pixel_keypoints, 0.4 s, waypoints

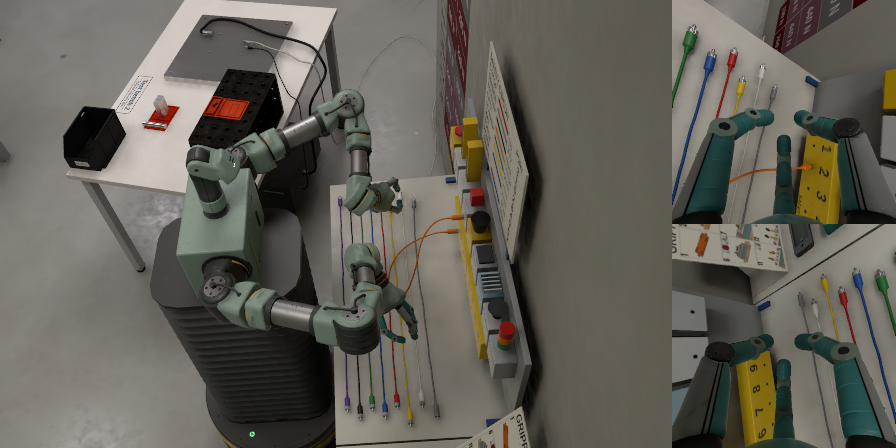R 191 286 1746, 52 84 15, -36 5 93, 29, tips 0 -22 146, 20 11 147, -20 11 146. L 181 -86 2087, 49 -7 87, 33 -91 -26, 28, tips 0 22 146, 19 -11 146, -19 -11 146. Base. Camera 2553, -11 -61 -78

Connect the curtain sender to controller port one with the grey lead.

R572671509582741504580733502t500500500i501500500m500500500 L558454535560434540560460539i500500501m500500500 B500500500
